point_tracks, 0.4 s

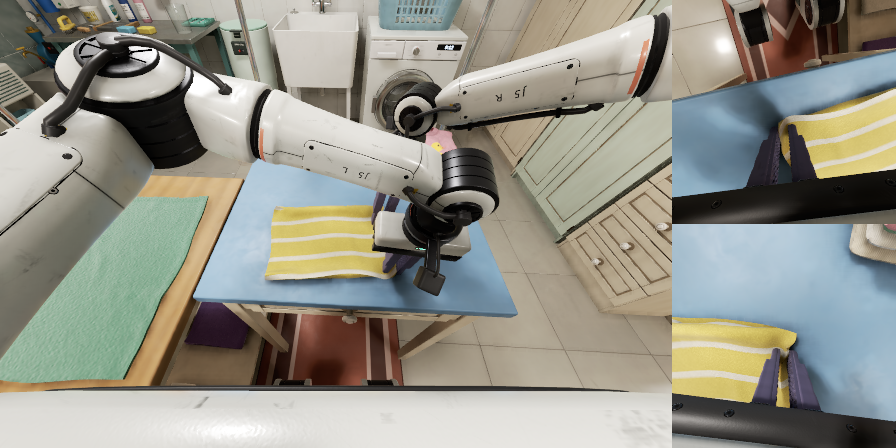R 105 -12 536, -7 61 79, 99 10 1, 13. L 116 87 457, -5 48 87, -99 -13 2, 14. Base. Head 0 52. Camera 1229, 0 -61 -79
0: (392.4, 180.0, 0.441)
1: (371.9, 217.3, 0.536)
2: (385.5, 218.7, 0.536)
10: (412.1, 241.4, 0.352)
11: (383.4, 264.5, 0.458)
12: (400.0, 266.7, 0.457)
base: (0.000, 0.000, 0.000)
head: (0.001, 0.909)

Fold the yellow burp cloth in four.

0: (392.0, 180.4, 0.445)
1: (372.9, 217.8, 0.539)
2: (384.0, 219.0, 0.539)
10: (410.5, 242.6, 0.354)
11: (384.0, 265.6, 0.459)
12: (397.0, 267.3, 0.459)
